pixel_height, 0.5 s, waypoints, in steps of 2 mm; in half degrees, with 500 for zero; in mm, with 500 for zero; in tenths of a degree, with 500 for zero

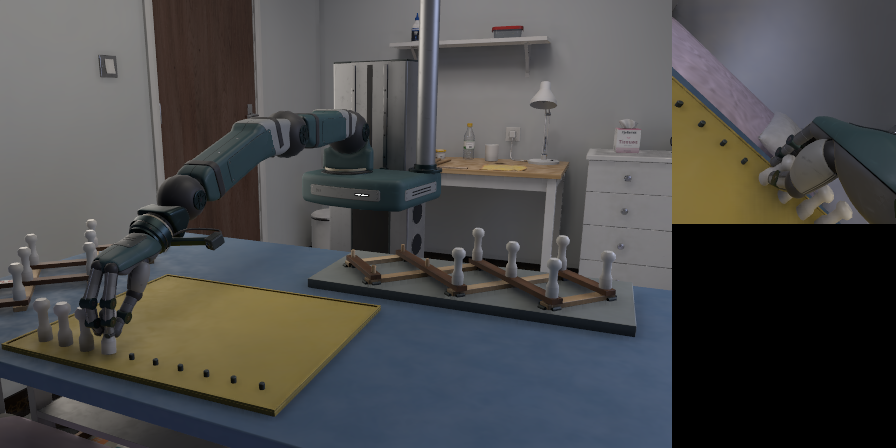R -309 304 727, -16 92 -37, -37 -40 -84, 5, tips 15 34 124, 24 53 125, 7 54 125. Base. Camera 1127, 0 22 98, 100 1 0

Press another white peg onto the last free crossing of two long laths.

R106299430500500500495t501512497i499495498m499494498 B500500500
